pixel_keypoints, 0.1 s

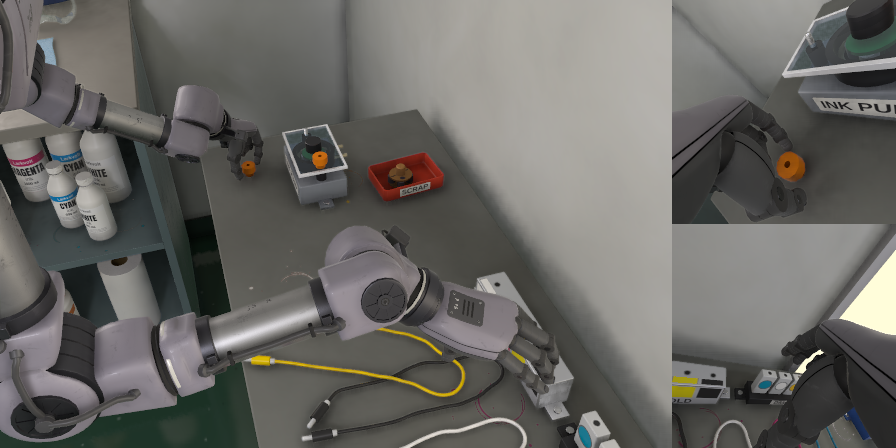R 193 156 803, 34 67 66, 92 -8 -39, 96, tips 15 -12 123, 26 105 124, 5 106 125, -16 106 122, -40 102 103. L -186 -121 1390, 4 75 66, -40 62 -68, 27, tips 15 -17 124, 23 -75 126, 5 -43 74, -11 -40 66, -27 -37 59. Base. Camera 838, -5 -75 -66

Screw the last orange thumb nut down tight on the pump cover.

R639602500 L402338500406420502415404499t500496500i499504500m500500500r500500500l500500500
